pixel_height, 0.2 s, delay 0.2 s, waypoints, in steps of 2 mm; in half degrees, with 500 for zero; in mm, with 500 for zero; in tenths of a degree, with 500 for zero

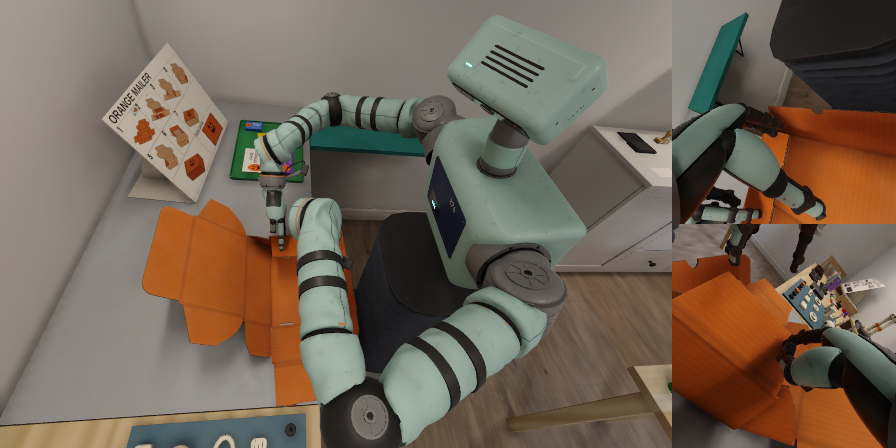R -59 628 462, 1 100 -9, 8 -9 -99, 0, tips 27 65 80, 24 93 102, 5 34 53. L 55 587 367, -13 98 -17, -45 -21 -87, 81, tips 13 11 103, 18 -89 104, 3 -90 105. Base. Camera 1486, 11 78 62, 99 -14 0

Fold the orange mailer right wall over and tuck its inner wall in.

R276231428500500500500t500501499i499498500m499500500 L327251451495517504500t500500500i500500500 B500500500
